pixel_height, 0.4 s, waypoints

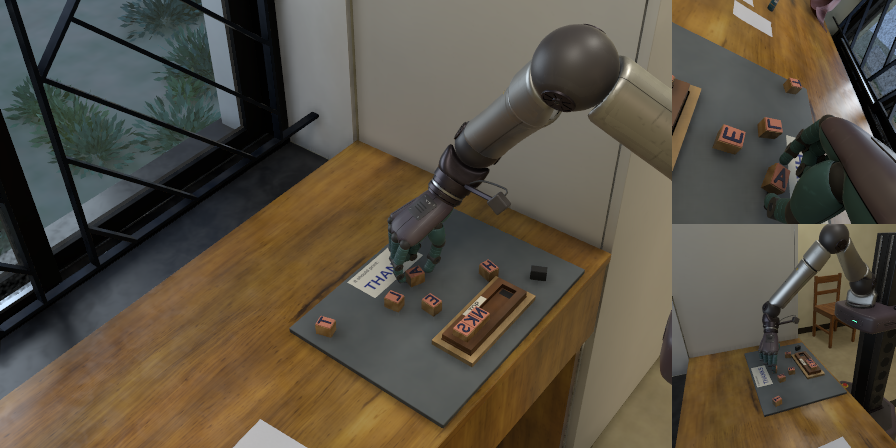R 72 1006 1047, -4 100 -2, -89 -5 -45, 21, tips 14 22 124, 15 72 126, 6 44 74, -10 40 66, -22 39 59. Camera 1040, -4 65 76, 100 6 0

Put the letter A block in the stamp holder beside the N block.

R414270034500500500493t500504501i500494500m500500500l500500500
